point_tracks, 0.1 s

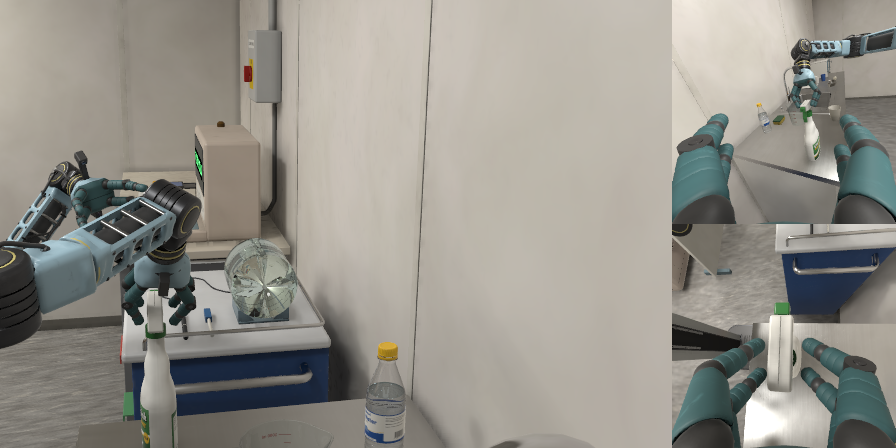R -288 137 1229, -24 72 65, 95 5 30, 38, tips 19 -27 131, 19 27 131, -19 27 131, -19 -28 131. L -433 -32 1485, 64 27 -72, -76 35 -54, 112, tips 19 66 131, 19 -66 131, -19 -66 131, -19 66 131. Camera 1607, 2 -97 -25
0: (162.9, 256.6, 1.151)
1: (137.5, 307.9, 1.220)
2: (174.2, 308.4, 1.238)
3: (0.019, -0.027, 0.131)
4: (0.019, 0.027, 0.131)
5: (-0.019, 0.027, 0.131)
6: (-0.019, -0.028, 0.131)
10: (87.6, 191.8, 1.571)
11: (80.6, 218.6, 1.449)
12: (142.9, 195.4, 1.520)
13: (0.019, 0.066, 0.131)
14: (0.019, -0.066, 0.131)
15: (-0.019, -0.066, 0.131)
16: (-0.019, 0.066, 0.131)

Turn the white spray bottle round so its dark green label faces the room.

0: (163.8, 250.7, 1.143)
1: (134.6, 302.6, 1.210)
2: (178.6, 303.4, 1.231)
3: (0.019, -0.032, 0.131)
4: (0.019, 0.033, 0.131)
5: (-0.019, 0.033, 0.131)
6: (-0.019, -0.033, 0.131)
10: (87.8, 191.8, 1.571)
11: (80.8, 218.6, 1.449)
12: (143.1, 195.3, 1.520)
